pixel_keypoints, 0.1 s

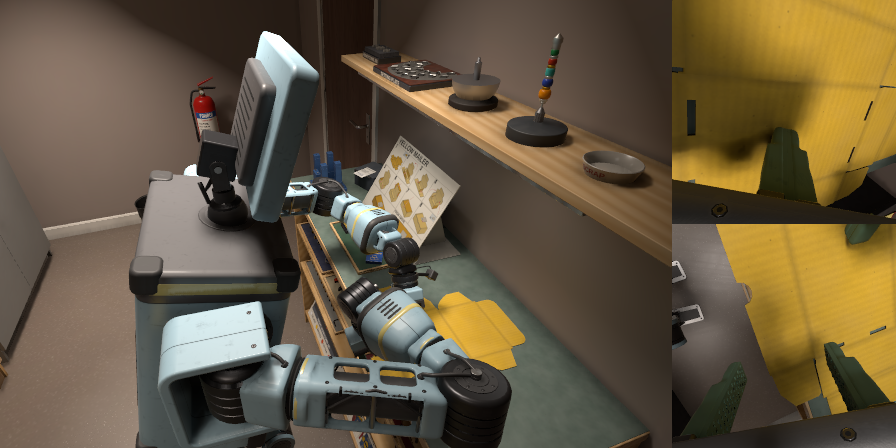R 110 311 955, 30 76 58, 92 -38 2, 70. L 198 278 1074, 15 99 8, 19 5 -98, 0. Base. Camera 848, -3 -83 -55

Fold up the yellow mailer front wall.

R533652500 L569598495577667495574663495 B500500500
